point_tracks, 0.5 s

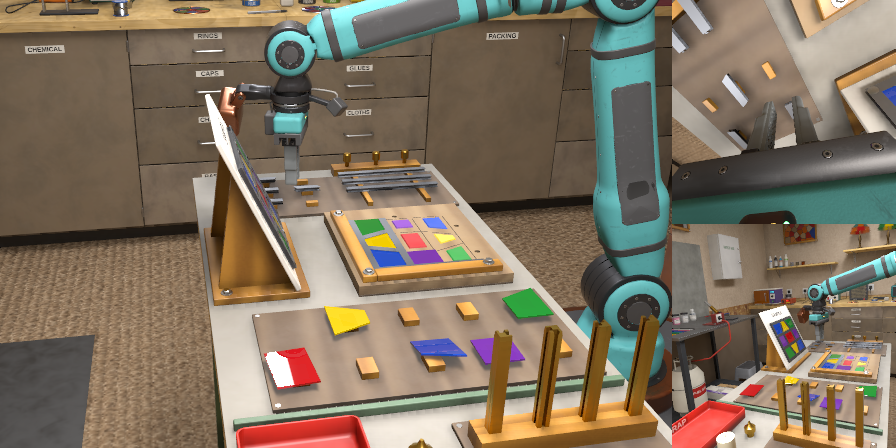R -78 -88 1458, -1 91 40, -8 40 -91, 21. Camera 571, 1 -91 -41
0: (290.3, 108.3, 1.410)
1: (292.8, 169.8, 1.477)
2: (289.9, 177.8, 1.440)

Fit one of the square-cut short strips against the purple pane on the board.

0: (264.3, 110.8, 1.461)
1: (264.3, 170.0, 1.529)
2: (267.1, 177.8, 1.492)
